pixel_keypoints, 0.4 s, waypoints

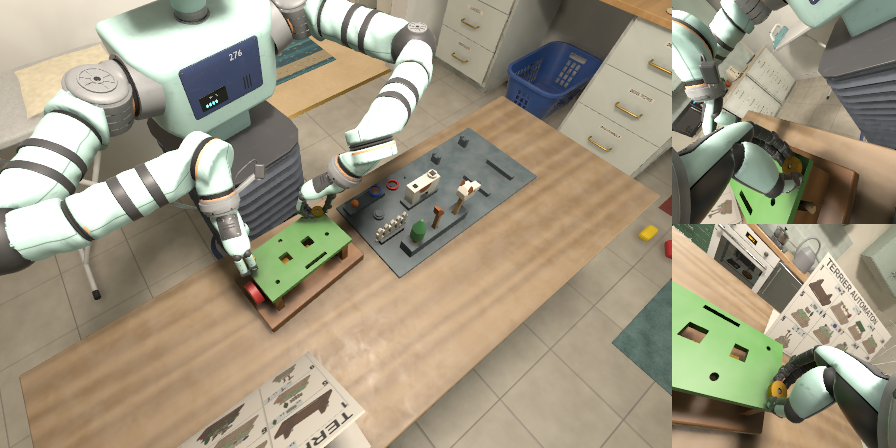R -165 67 650, 1 53 85, 28 81 -51, 17, tips 12 25 104, 20 54 105, 5 55 105. L -37 -28 708, 1 55 84, 97 -20 12, 17, tips 14 -25 104, 20 -55 105, 5 -54 105. Base. Camera 699, -1 -54 -84

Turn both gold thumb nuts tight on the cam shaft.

R396499500413542493413559504t504515496i499492498m499491497 L476420500486478497475478503t499489497i499506499m500504499 B500500500
